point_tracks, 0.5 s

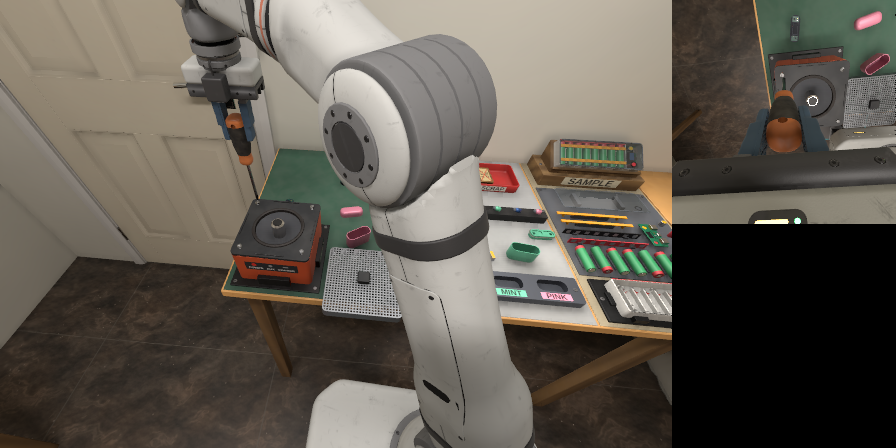R -176 -167 550, 0 67 74, 99 9 -8, 31. Base. Head 8 48. Camera 579, 0 -67 -74
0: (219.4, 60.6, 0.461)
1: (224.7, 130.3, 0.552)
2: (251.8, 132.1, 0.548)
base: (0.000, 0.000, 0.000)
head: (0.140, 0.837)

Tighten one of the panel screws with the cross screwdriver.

0: (219.5, 61.7, 0.462)
1: (226.4, 134.3, 0.545)
2: (249.5, 129.7, 0.556)
